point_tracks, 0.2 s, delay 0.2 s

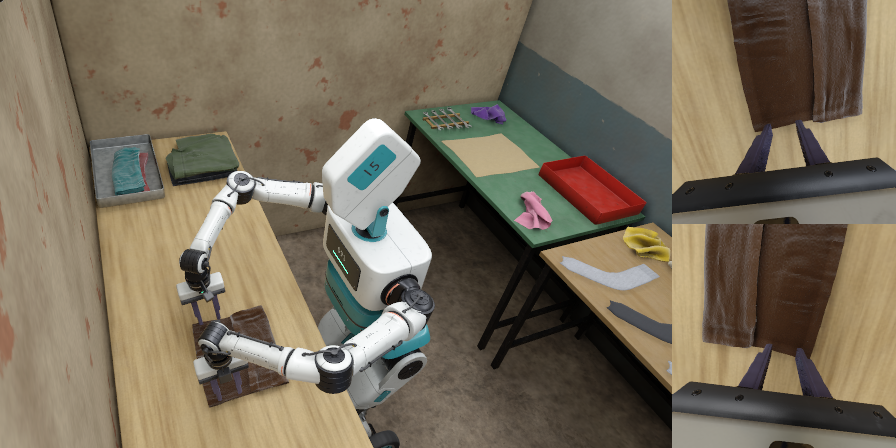R -396 290 1574, -1 72 69, -92 26 -29, 44. L -296 462 1394, -1 73 69, 92 -26 29, 44. Base. Camera 2134, 11 -75 -66
0: (201.3, 291.9, 1.491)
1: (218.1, 312.8, 1.583)
2: (197.8, 319.3, 1.565)
10: (221.5, 367.4, 1.311)
11: (239.1, 386.4, 1.403)
12: (216.4, 394.5, 1.385)
base: (0.000, 0.000, 0.000)

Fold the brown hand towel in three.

0: (186.9, 295.9, 1.476)
1: (205.0, 316.7, 1.568)
2: (183.3, 323.5, 1.549)
10: (204.7, 370.7, 1.301)
11: (224.0, 389.3, 1.393)
12: (199.8, 398.0, 1.374)
